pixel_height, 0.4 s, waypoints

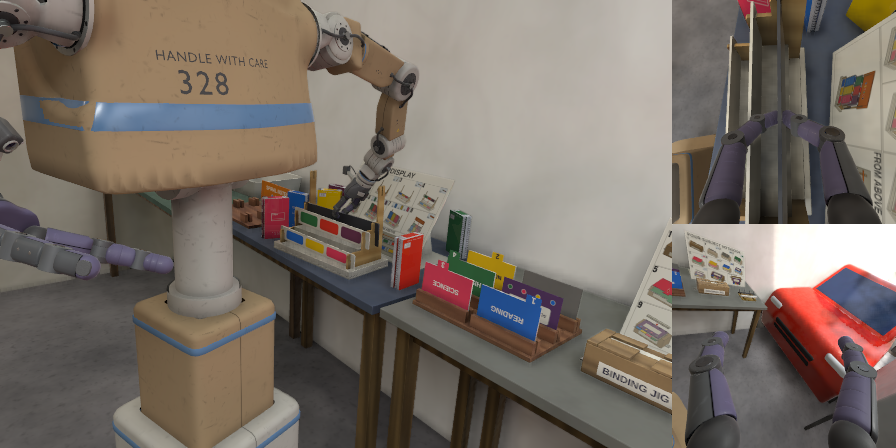R -157 139 347, 98 20 -6, 2 -35 -94, 126, tips 0 -74 146, 0 74 147. L 31 388 1457, -43 81 39, 70 3 71, 0, tips 0 3 144, 0 -10 145. Base. Camera 506, 1 28 96, 100 -5 0

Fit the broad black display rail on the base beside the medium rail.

R125262368 L339214119499500500506t500505500i500496500 B500500500
